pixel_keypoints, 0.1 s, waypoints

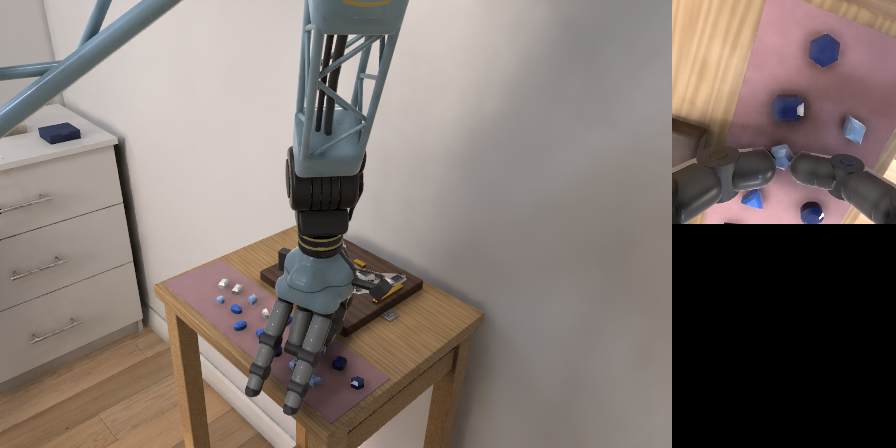R -26 185 810, -3 88 48, -49 41 -77, 9, tips 0 -18 158, 30 120 162, 0 15 160, -30 120 162. Camera 1449, 3 -88 -48

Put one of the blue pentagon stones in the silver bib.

R491554512493647508485661512t500502499i500500500m500498499r500501499
